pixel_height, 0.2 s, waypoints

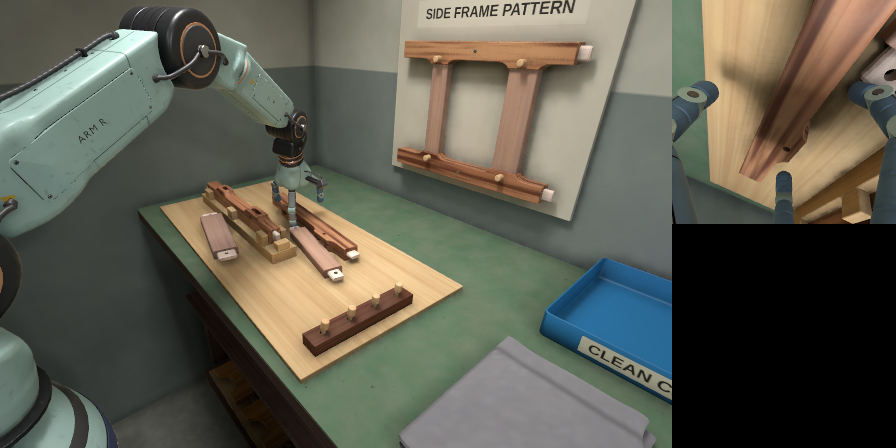R -108 416 943, 2 95 31, -89 16 -43, 120, tips 0 -68 146, 58 34 147, -59 34 147. Base. Camera 467, 0 45 89, 100 1 0

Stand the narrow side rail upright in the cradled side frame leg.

R299208052500500500501t500500500i501500500m500500500 B500500500
